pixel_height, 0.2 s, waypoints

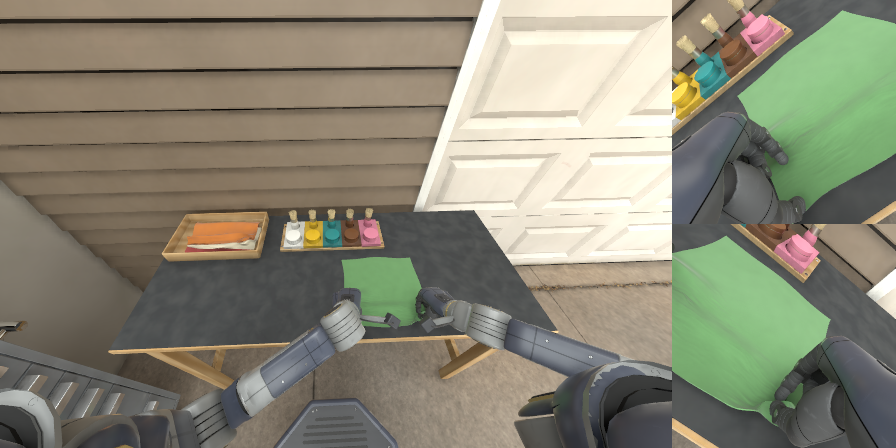R 248 658 272, -9 100 -1, -14 0 99, 0, tips 16 41 122, 16 56 124, 7 45 63, -10 43 56, -22 42 51. L 53 655 268, 9 100 -3, -7 -2 -100, 22, tips 14 -21 124, 15 -73 125, 6 -43 74, -10 -40 66, -21 -39 59. Base. Camera 672, 0 72 70, 100 0 0

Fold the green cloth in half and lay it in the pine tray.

R419313011500500500501t501513495i502484494m500500500r500500500l501499500 L353313015500500500501t500500500i500500500m500500500r500500500l500500500 B500500500
